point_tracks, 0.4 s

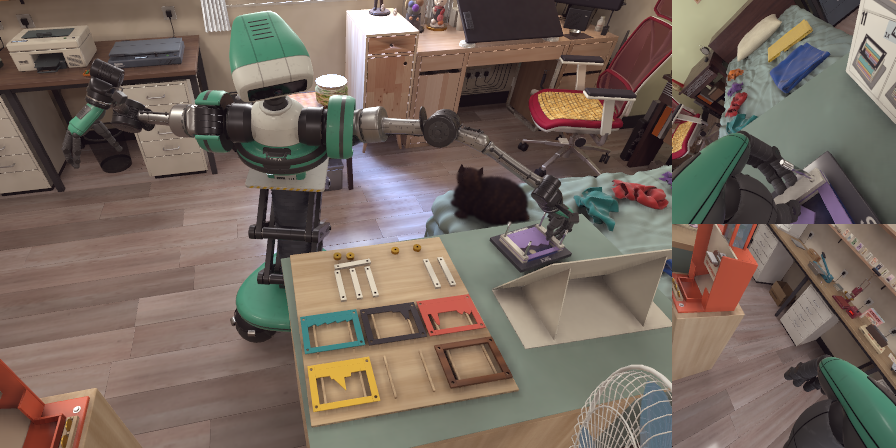R -655 -188 1148, 0 75 66, -72 46 -52, 96, tips 15 -12 123, 21 106 124, 4 106 125, -13 107 122, -28 104 102. L 674 37 1294, -2 74 68, -94 21 -26, 12, tips 15 -32 125, 24 -59 125, 6 -58 125, -10 -43 56, -22 -42 51. Base. Camera 925, 0 -75 -66
0: (78.5, 114.1, 1.068)
1: (117.2, 146.7, 1.178)
2: (74.3, 162.6, 1.117)
3: (0.015, -0.012, 0.123)
4: (0.021, 0.106, 0.124)
5: (0.004, 0.106, 0.125)
6: (-0.013, 0.107, 0.122)
7: (-0.028, 0.104, 0.102)
10: (568.3, 205.2, 1.213)
11: (548.6, 235.9, 1.290)
12: (556.8, 233.8, 1.298)
13: (0.015, -0.032, 0.125)
14: (0.024, -0.059, 0.125)
15: (0.006, -0.058, 0.125)
16: (-0.010, -0.043, 0.056)
17: (-0.022, -0.042, 0.051)
base: (0.000, 0.000, 0.000)

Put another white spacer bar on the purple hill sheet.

0: (78.5, 114.1, 1.068)
1: (117.3, 146.7, 1.178)
2: (74.3, 162.6, 1.117)
10: (568.1, 205.6, 1.214)
11: (548.4, 236.2, 1.291)
12: (556.5, 234.1, 1.299)
13: (0.015, -0.031, 0.125)
16: (-0.011, -0.043, 0.055)
